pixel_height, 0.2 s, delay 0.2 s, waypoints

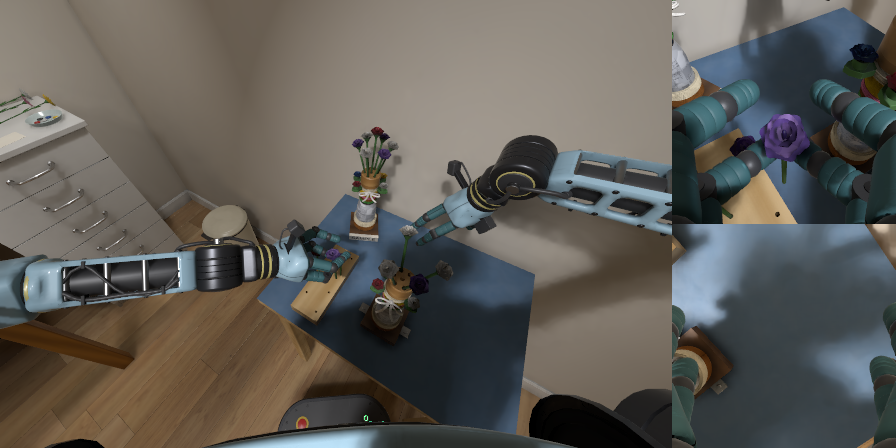R 239 429 342, -10 95 29, 94 0 33, 112, tips 18 -65 131, 19 65 131, -19 64 131, -19 -65 131. L 0 435 275, 83 41 37, 42 -2 -91, 28, tips 19 22 131, 19 -22 131, -19 -8 128, -19 9 128. Base. Camera 650, 0 78 63, 100 0 0

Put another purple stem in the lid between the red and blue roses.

R442225221t500500500i500501500m500501500r500500500 L354232298502554487501t500499500i500500500m500503499r500497498 B500500500
